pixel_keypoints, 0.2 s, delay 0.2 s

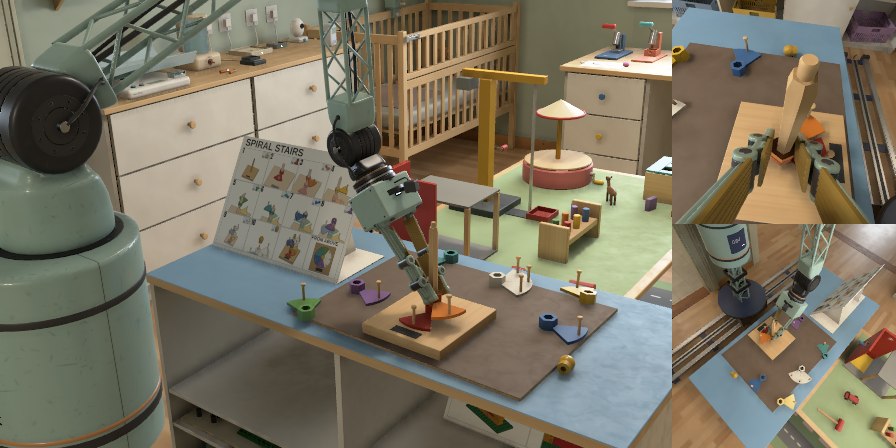R 197 130 1677, 47 88 -6, -65 30 -70, 31. Camera 839, -4 -93 -37

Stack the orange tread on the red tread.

R567519500604587504586605497
